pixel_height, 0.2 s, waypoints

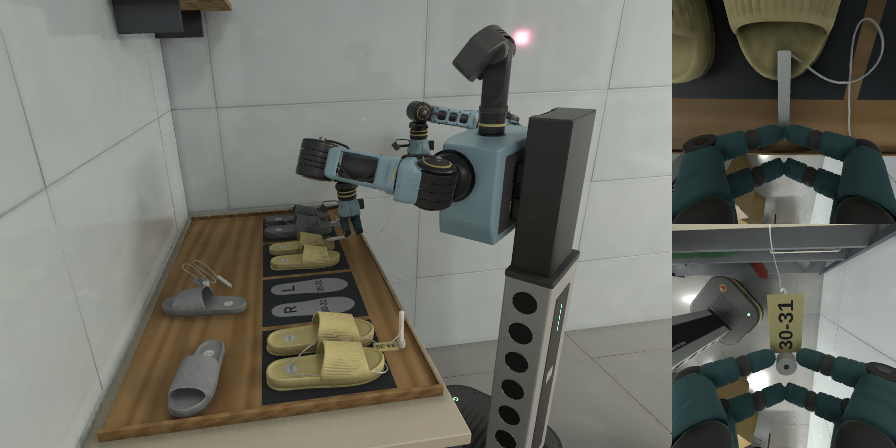R 270 419 1491, 2 100 -2, -14 2 99, 17, tips 19 -15 108, 19 18 109, -19 6 107, -19 -6 107. L 35 562 1311, 10 100 1, -15 1 99, 0, tips 19 8 110, 19 -9 109, -19 -6 108, -19 6 108. Base. Camera 599, -1 37 93, 100 3 0

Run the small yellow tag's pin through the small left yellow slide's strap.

R417176181500500500485t500503498i500492495m500496498r500504498 L351236037500500500499t500497498i500504497m500502499r500497498 B500500500
